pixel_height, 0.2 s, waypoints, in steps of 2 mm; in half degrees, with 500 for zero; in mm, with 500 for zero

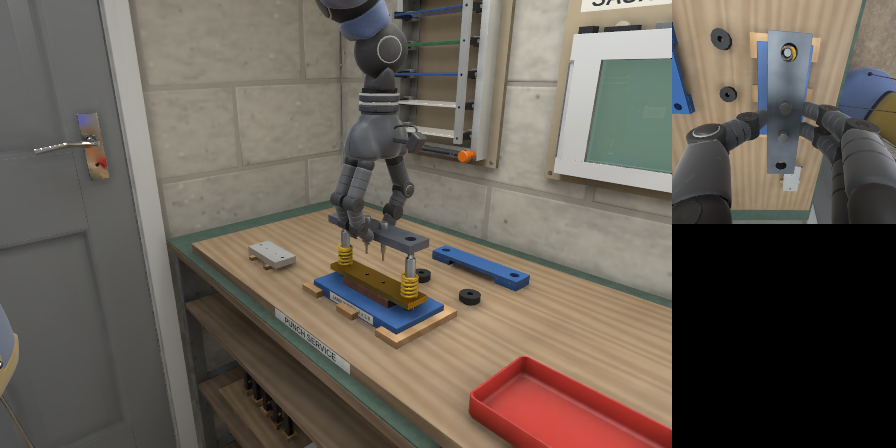R 59 245 683, -2 100 -1, -78 -3 -62, 38, tips 0 -30 176, 15 30 178, -15 30 178. Camera 1170, -1 34 94, 100 2 0

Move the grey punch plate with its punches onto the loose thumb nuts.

R377208475500500500485t500529489i500479493m500479493
